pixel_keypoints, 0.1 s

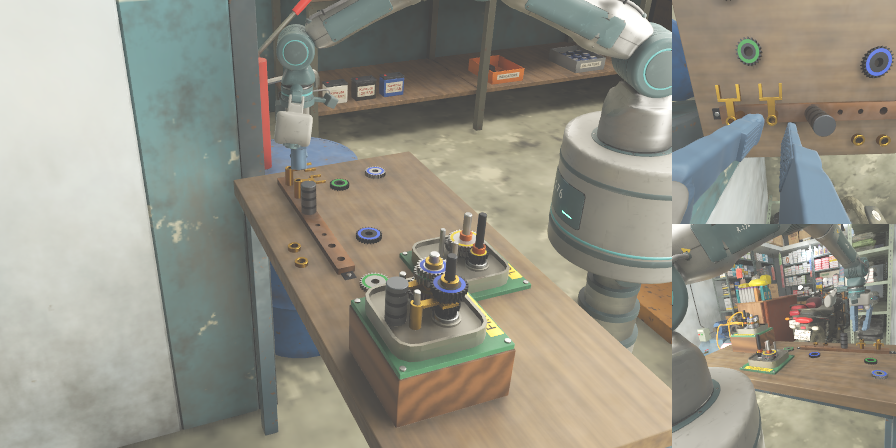R -79 -130 1515, 0 86 50, 4 50 -86, 26. Base. Camera 1567, 0 -86 -51

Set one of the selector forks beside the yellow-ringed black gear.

R457340511458410511458424511 B500500500
